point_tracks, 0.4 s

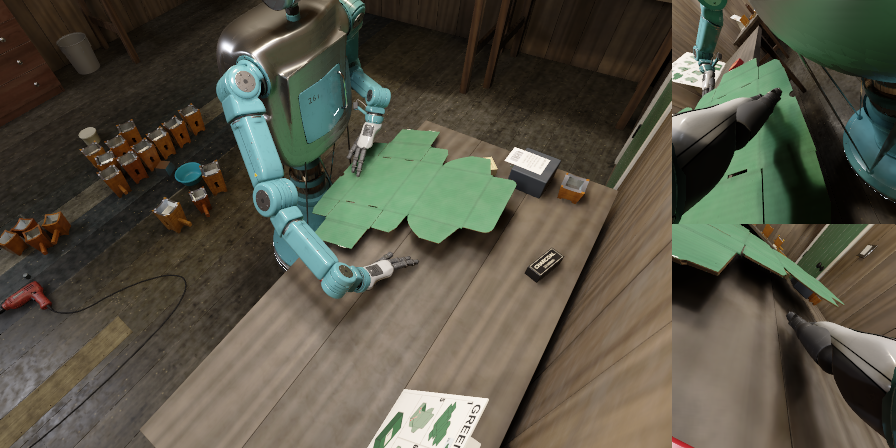R 140 169 1165, 28 50 82, 83 -55 6, 28, tips 55 104 74, 26 141 100, 5 153 102. L 109 -241 1487, 9 62 78, 37 -75 55, 31, tips 56 -104 74, 27 -143 97, 5 -155 100. Base. Camera 1804, -9 -61 -79
0: (375.5, 264.0, 1.067)
1: (376.8, 286.2, 1.163)
2: (390.5, 276.9, 1.166)
3: (0.055, 0.104, 0.074)
4: (0.026, 0.141, 0.100)
5: (0.005, 0.153, 0.102)
10: (363.6, 131.6, 1.394)
11: (366.8, 153.0, 1.501)
12: (362.3, 162.1, 1.473)
13: (0.056, -0.104, 0.074)
14: (0.027, -0.143, 0.097)
15: (0.005, -0.155, 0.100)
base: (0.000, 0.000, 0.000)

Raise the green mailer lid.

0: (375.4, 264.1, 1.067)
1: (376.7, 286.3, 1.164)
2: (390.4, 277.0, 1.166)
4: (0.027, 0.144, 0.096)
10: (364.0, 133.5, 1.399)
11: (367.0, 154.7, 1.507)
12: (362.8, 163.4, 1.480)
15: (0.004, -0.150, 0.105)
